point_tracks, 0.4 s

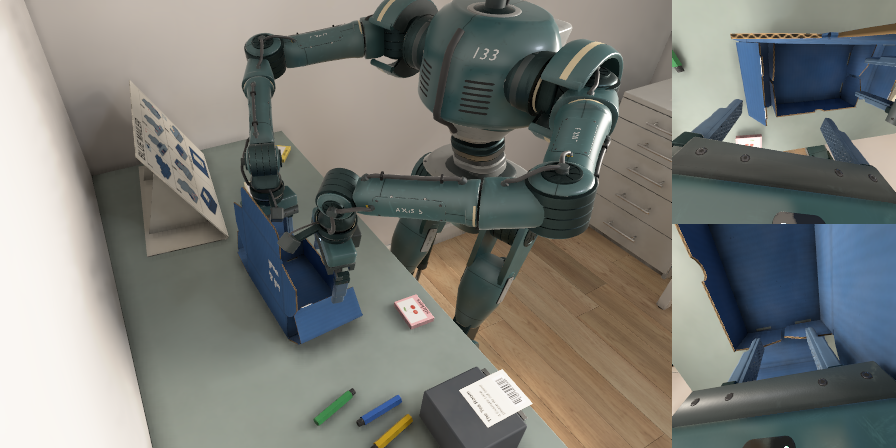R -136 41 1062, 2 80 60, -85 33 -41, 60. L -14 83 886, -9 62 78, -28 -77 58, 110. Base. Camera 770, 0 -78 -63
0: (267.4, 196.4, 0.990)
1: (289.4, 235.4, 1.078)
2: (256.7, 248.0, 1.046)
10: (333.4, 228.6, 0.793)
11: (318.3, 240.4, 0.924)
12: (337.5, 298.6, 0.849)
base: (0.000, 0.000, 0.000)

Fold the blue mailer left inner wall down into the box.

0: (267.7, 202.0, 0.998)
1: (290.0, 240.2, 1.086)
2: (257.7, 253.0, 1.054)
10: (333.5, 278.5, 0.793)
11: (306.9, 278.5, 0.919)
12: (339.3, 338.3, 0.865)
